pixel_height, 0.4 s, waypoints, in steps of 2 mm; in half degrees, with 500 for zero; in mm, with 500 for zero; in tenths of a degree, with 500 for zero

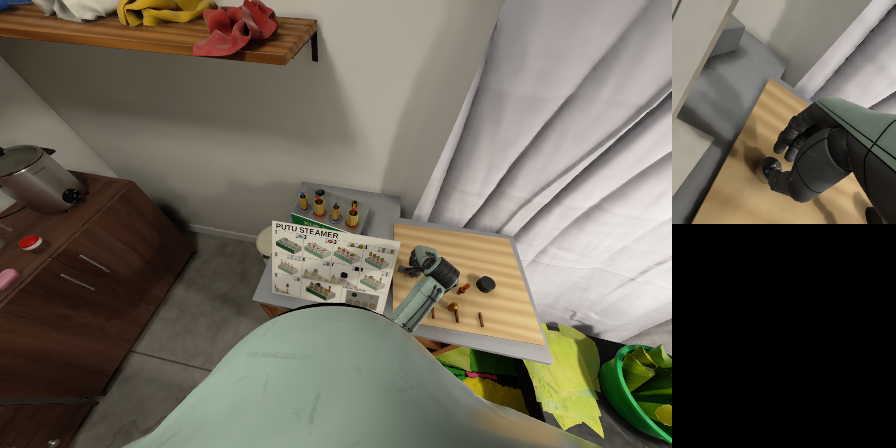R 317 804 389, 0 100 0, 29 0 96, 24, tips 19 34 148, 31 78 150, 8 78 150, -13 48 79. Base. Camera 1648, 2 80 60, 100 -2 0

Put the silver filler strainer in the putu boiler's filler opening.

R412269417500500500499t500500500i500500500m500500500r500500500 B500500500
